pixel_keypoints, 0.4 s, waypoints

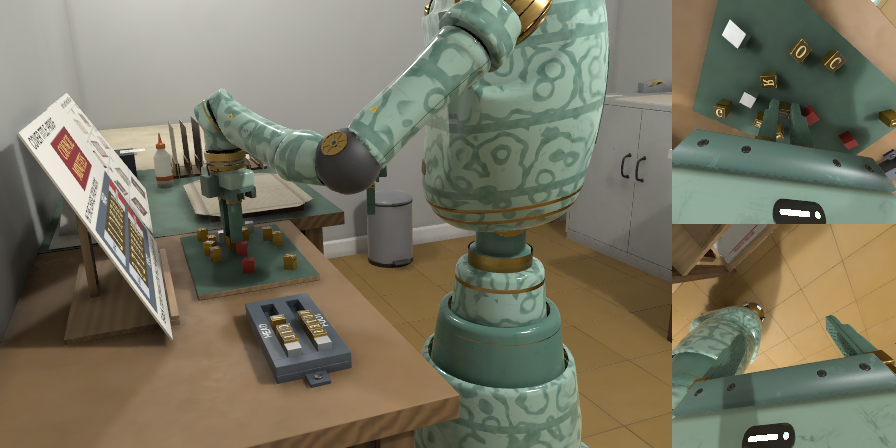R 95 -54 1649, 5 96 28, 4 -29 96, 110. L -183 18 1076, 5 96 29, 61 20 -77, 16. Base. Camera 1181, -5 -95 -29

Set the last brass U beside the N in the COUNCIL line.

R532404500 L389394488399495494393492483 B500500500
